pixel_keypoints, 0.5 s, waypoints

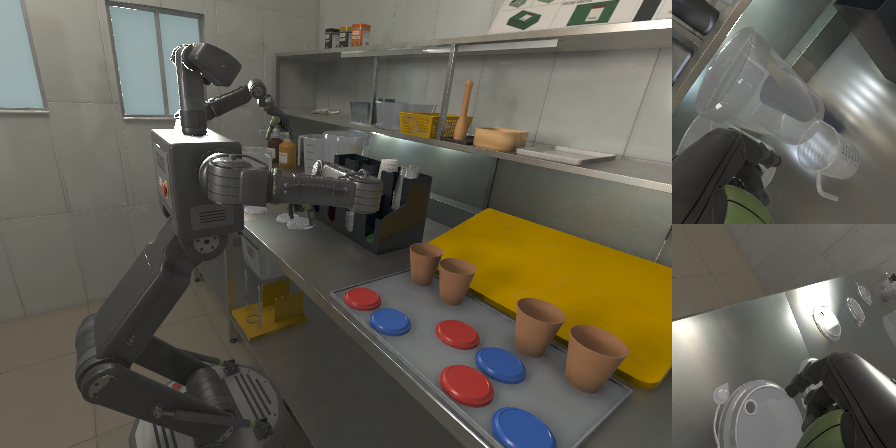R -125 -17 1284, 3 88 47, -82 -24 51, 51, tips 15 2 124, 14 92 125, 6 44 66, -10 41 60, -21 41 54. L -243 -381 1557, -13 86 49, -88 13 -46, 69, tips 15 12 123, 15 -101 125, 6 -43 74, -9 -41 66, -21 -39 59. Base. Camera 512, 6 -93 -36

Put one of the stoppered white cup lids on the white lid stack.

R483410481490463470485456481t500507501i500494500m500500500r500500500l501499501 L446328500433369498454369502t500500500i500496498m500500500r500501499l501500499 B500500500
